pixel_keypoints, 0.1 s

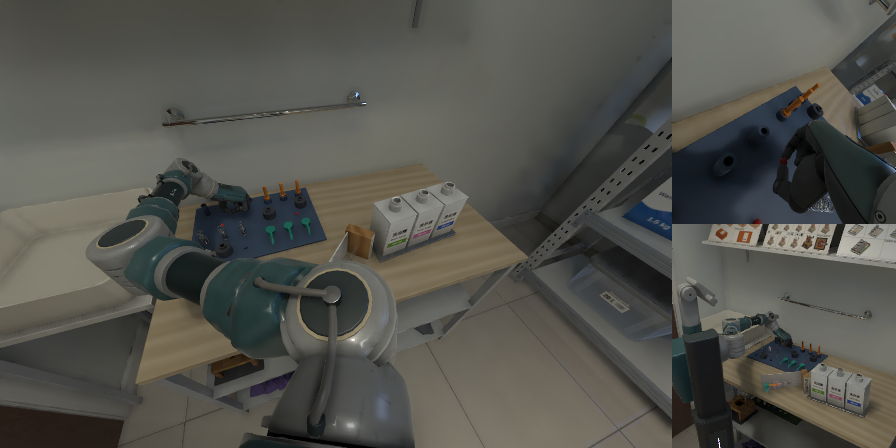R -335 -42 786, 0 71 71, 81 -41 41, 2, tips 17 34 106, 18 58 108, 6 44 66, -10 41 60, -21 40 54. Base. Head -84 45. Camera 565, 0 -70 -71

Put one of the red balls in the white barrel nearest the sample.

R399435483408480487411478482t500502499i500498499m500500500r499500500l500500500 B500500500
